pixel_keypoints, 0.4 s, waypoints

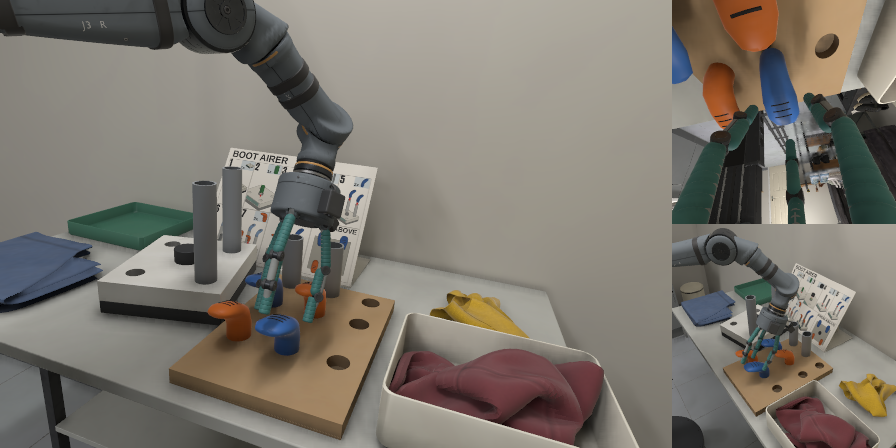R -85 125 607, -23 95 -20, 94 27 22, 79. Base. Camera 430, 8 -95 -30

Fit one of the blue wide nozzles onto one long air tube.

R457529492406637492469656493 B500500500
